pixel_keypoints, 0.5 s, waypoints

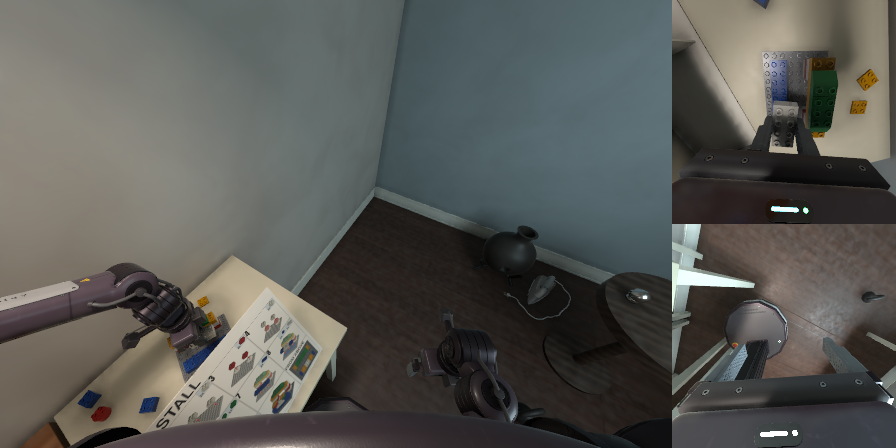R 248 371 589, 0 67 74, 100 -1 1, 110. L -375 309 644, 0 67 74, -54 -63 56, 30. Base. Camera 802, 0 -67 -75

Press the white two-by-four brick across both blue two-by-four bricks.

R614699502 L346666552364677539368695551 B500500500
